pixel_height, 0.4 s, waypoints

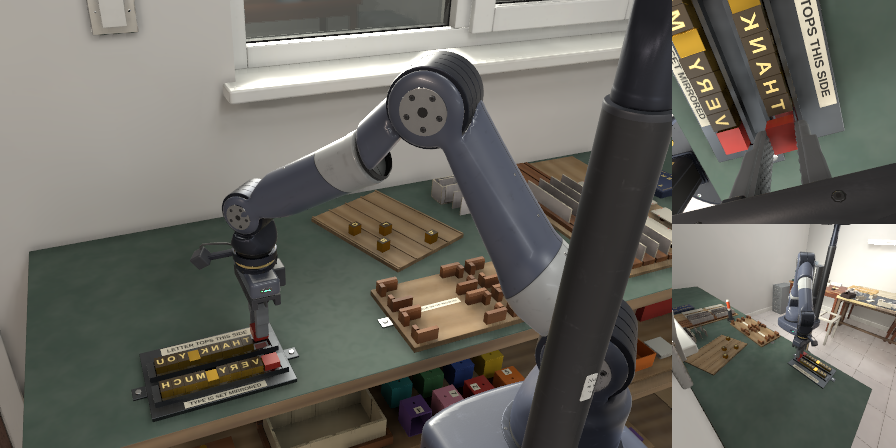R -120 669 815, 0 100 -1, -38 1 92, 23. Base. Camera 728, 1 50 86, 100 -1 0

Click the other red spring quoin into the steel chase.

R260330044501500500477 B500500500
